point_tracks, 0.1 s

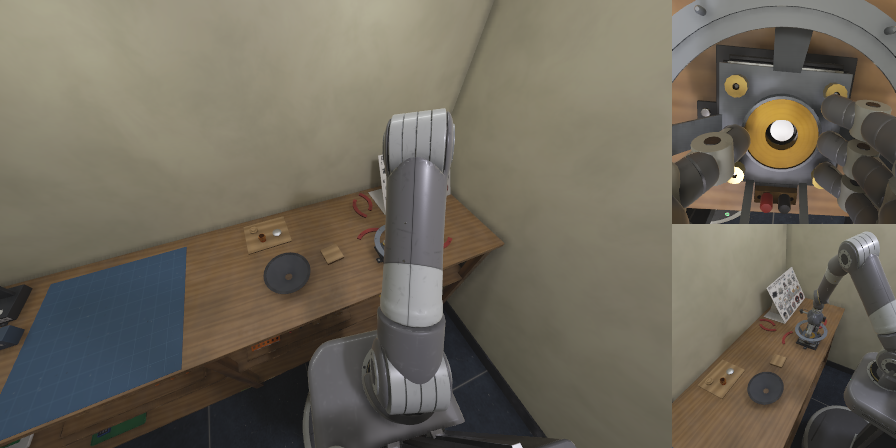R 267 83 963, -2 57 82, 91 -32 25, 52, tips 0 -39 176, 30 36 178, 0 37 178, -30 37 178. Base. Camera 865, 0 -66 -75
0: (406.0, 226.7, 0.865)
1: (390.9, 245.5, 0.954)
2: (405.3, 239.7, 0.972)
3: (0.000, -0.039, 0.176)
4: (0.030, 0.036, 0.178)
5: (0.000, 0.037, 0.178)
6: (-0.030, 0.037, 0.178)
base: (0.000, 0.000, 0.000)

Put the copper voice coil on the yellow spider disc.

0: (407.1, 223.6, 0.851)
1: (391.6, 243.1, 0.941)
2: (406.4, 237.1, 0.959)
4: (0.030, 0.036, 0.179)
5: (0.000, 0.036, 0.179)
6: (-0.030, 0.036, 0.178)
base: (0.000, 0.000, -0.001)
